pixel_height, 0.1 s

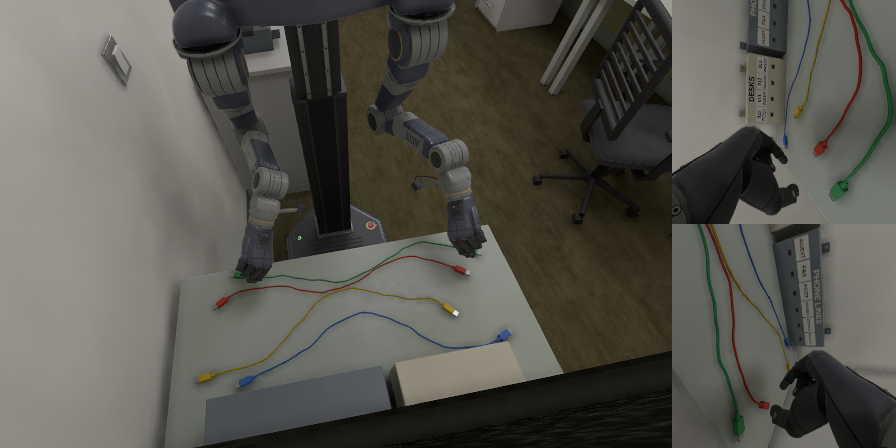R -265 729 324, -61 76 -22, 33 0 -94, 13, tips 16 27 124, 16 67 125, 6 43 74, -10 40 65, -21 39 59. L 304 721 377, 61 75 -24, 37 0 93, 18, tips 15 -23 124, 16 -70 125, 6 -43 74, -10 -40 66, -21 -39 59. Base. Camera 812, -5 84 53, 100 6 0

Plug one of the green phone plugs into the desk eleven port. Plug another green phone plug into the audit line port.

R243271072500517500507t499495501i499504501m500500501r500500500l500500501 L473244078499499500501t500501500i500499500m500500500r500499500l500500500 B500500500
